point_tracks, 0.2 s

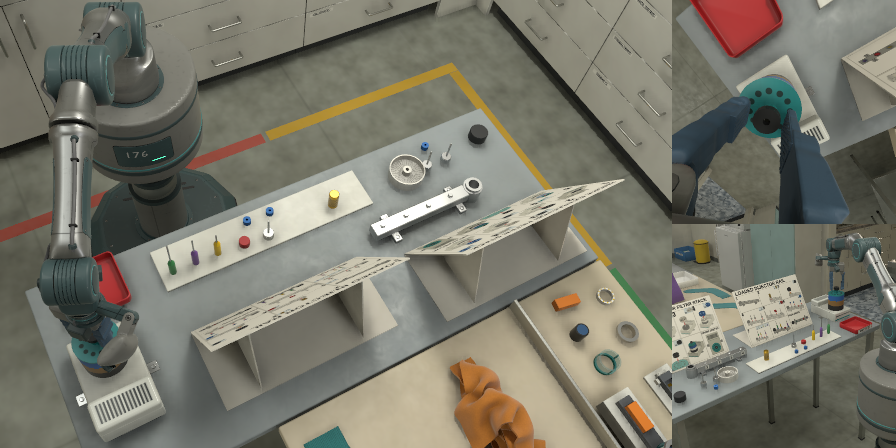R -440 213 1294, -9 49 87, 95 31 -8, 43. Base. Camera 1444, 9 -50 -86
0: (87.6, 311.5, 1.190)
1: (86.8, 330.5, 1.297)
2: (117.3, 341.0, 1.292)
base: (0.000, 0.000, 0.000)

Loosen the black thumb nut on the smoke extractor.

0: (83.5, 316.5, 1.186)
1: (88.6, 328.9, 1.299)
2: (107.4, 352.8, 1.279)
